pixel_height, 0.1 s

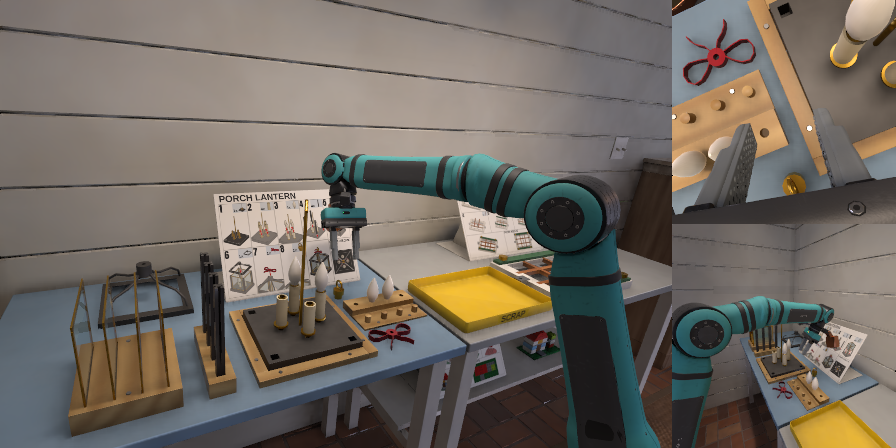R 54 387 923, 12 89 -44, -96 -1 -27, 45. Base. Camera 555, 2 31 95, 100 -7 0

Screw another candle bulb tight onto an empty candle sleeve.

R351259150501462500500 B500500500
